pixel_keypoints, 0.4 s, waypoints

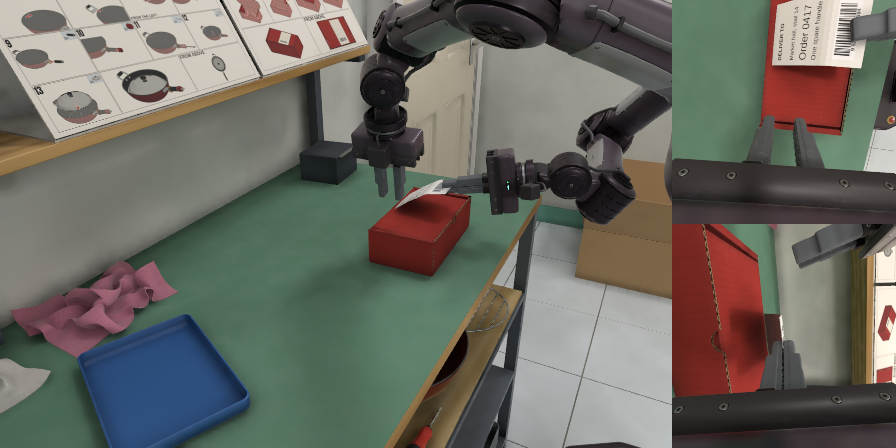R 213 -71 995, -93 7 36, -20 -91 -36, 0. L 98 -59 933, 13 76 64, 88 21 -43, 20. Base. Camera 512, -5 -89 -44

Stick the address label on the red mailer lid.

R677433501611450501610435501 L548361501563452501543446501 B500500500
